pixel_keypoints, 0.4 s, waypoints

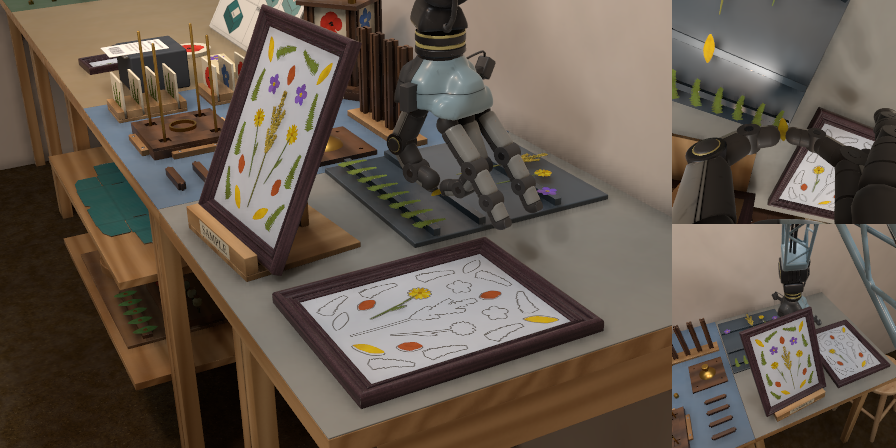R 131 -43 1212, 5 90 43, 69 28 -67, 6, tips 0 -17 157, 30 117 163, 0 12 160, -30 118 163. Camera 560, -4 -90 -44

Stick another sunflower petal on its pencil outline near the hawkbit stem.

R554390382548536384564540390t500501500i500500500m500499500r500500500
